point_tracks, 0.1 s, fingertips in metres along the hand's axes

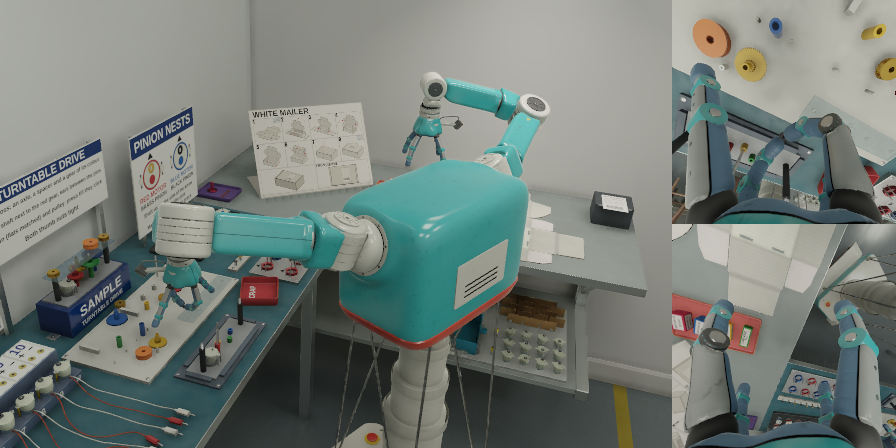R 261 -199 1877, -6 89 46, -71 28 -64, 126, tips 0 -73 123, 72 0 123, 0 72 123, -72 0 123. L -348 193 1458, -4 89 46, -82 -29 49, 6, tips 0 10 111, 87 0 116, 0 -9 111, -86 0 117. Base. Camera 925, 5 -89 -46
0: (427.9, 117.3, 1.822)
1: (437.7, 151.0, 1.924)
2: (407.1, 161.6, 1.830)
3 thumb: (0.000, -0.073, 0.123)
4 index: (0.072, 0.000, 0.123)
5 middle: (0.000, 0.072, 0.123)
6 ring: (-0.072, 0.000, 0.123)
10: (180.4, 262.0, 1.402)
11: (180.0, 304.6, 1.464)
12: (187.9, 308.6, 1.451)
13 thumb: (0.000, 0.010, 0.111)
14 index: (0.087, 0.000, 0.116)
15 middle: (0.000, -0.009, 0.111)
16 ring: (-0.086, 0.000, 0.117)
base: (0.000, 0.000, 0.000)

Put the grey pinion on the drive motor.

10: (187.9, 267.5, 1.373)
11: (188.6, 310.9, 1.434)
12: (193.9, 314.7, 1.422)
13 thumb: (0.000, 0.007, 0.109)
14 index: (0.088, 0.000, 0.116)
15 middle: (0.000, -0.004, 0.108)
